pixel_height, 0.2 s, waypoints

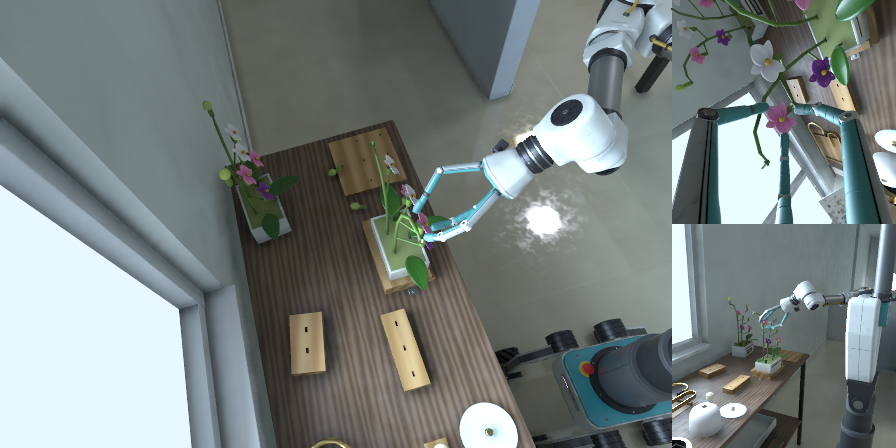R 98 746 387, -74 64 -20, 54 39 -75, 48, tips 0 -33 199, 21 13 199, -28 18 200. Base. Camera 1079, -9 88 47, 99 10 0

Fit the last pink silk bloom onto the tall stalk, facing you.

R428223332500500500485t500502500i498498500m503498499 B500500500
